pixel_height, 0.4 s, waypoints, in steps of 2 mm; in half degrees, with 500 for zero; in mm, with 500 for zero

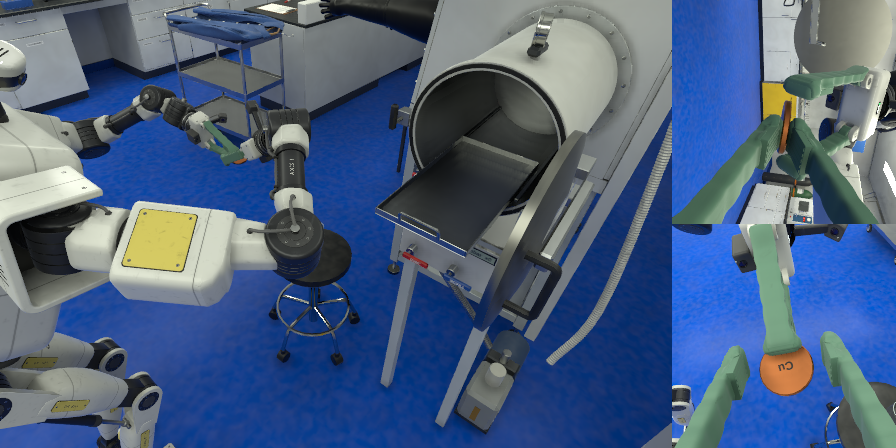R -252 610 1014, -60 56 57, 65 -7 75, 66. L -271 623 1032, 76 17 -63, 3 -97 -22, 5. Camera 1788, 2 65 76, 100 -3 0

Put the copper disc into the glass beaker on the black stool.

R238151591507499508500 L232152583561514450495
